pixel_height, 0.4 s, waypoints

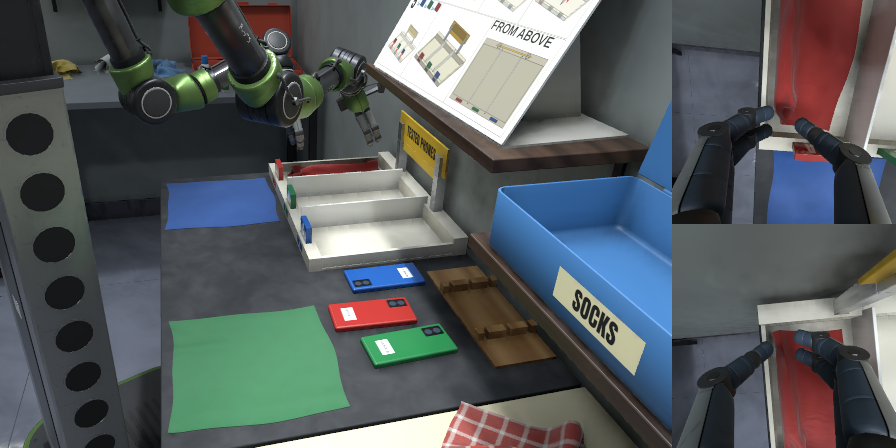R 110 521 1474, 41 91 10, 25 0 -97, 22, tips 0 -20 146, 12 19 147, -12 19 147. L -79 521 1425, 20 98 5, 25 0 -97, 23, tips 0 21 145, 12 -19 147, -12 -20 147. Base. Camera 625, 2 47 88, 100 -3 0

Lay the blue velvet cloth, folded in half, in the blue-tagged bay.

R369135107500500500500t500500500i500501500m500501501 L297138107500500500501t500500500i500500500m500500500 B500500500
